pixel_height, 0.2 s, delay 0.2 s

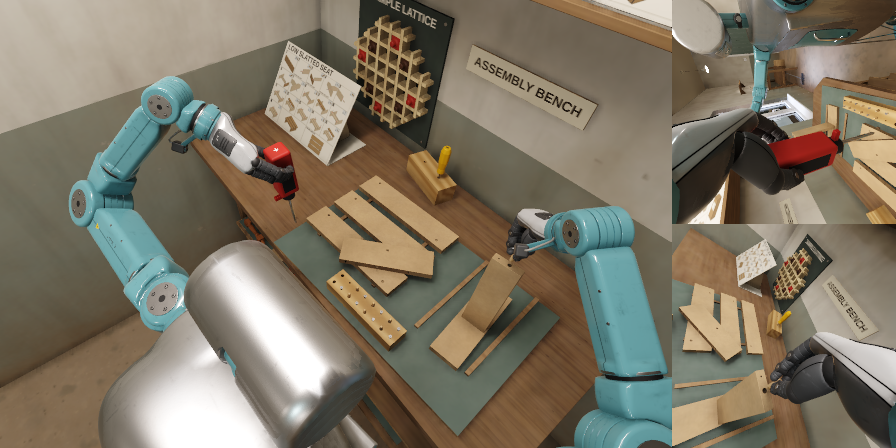R 351 619 447, 0 100 0, 6 0 100, 0, tips 15 39 124, 25 53 125, 7 53 126. L -111 507 577, 68 61 40, -50 0 86, 36, tips 17 -21 124, 23 -72 126, 7 -72 125. Base. Camera 959, 0 77 64, 100 0 0

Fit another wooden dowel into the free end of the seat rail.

R516252337500500500500t500503499i499499500m500499499 L279164453500500500485t503464487i498520494m499519493 B500500500
